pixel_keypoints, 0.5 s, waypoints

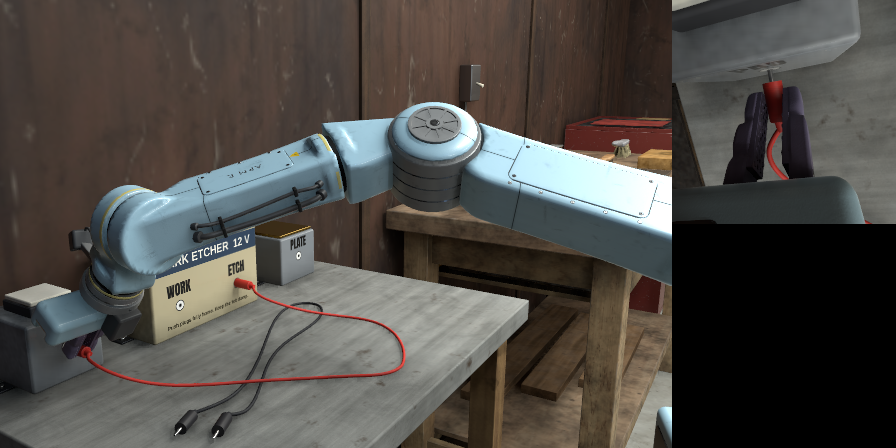R -302 143 793, -50 71 50, 56 -18 81, 12. Base. Camera 372, -1 -97 -23

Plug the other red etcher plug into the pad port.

R275573509237675516251667503 B500500500
